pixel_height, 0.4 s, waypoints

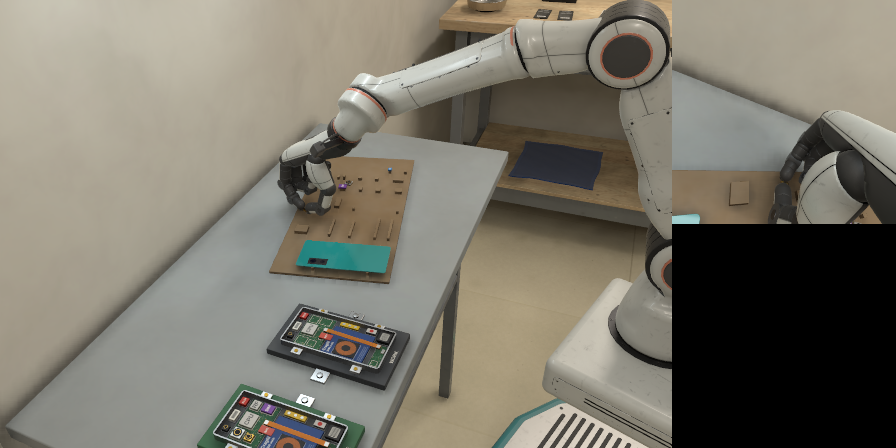R -99 693 1048, -6 100 -7, -75 0 66, 0, tips 24 52 155, 26 79 157, 9 62 99, -14 57 88, -30 57 80. Base. Camera 706, -3 57 82, 100 5 0

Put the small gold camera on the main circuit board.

R305208037501499499500t500502499i500499499m500500499r499501498l500500499 B500500500
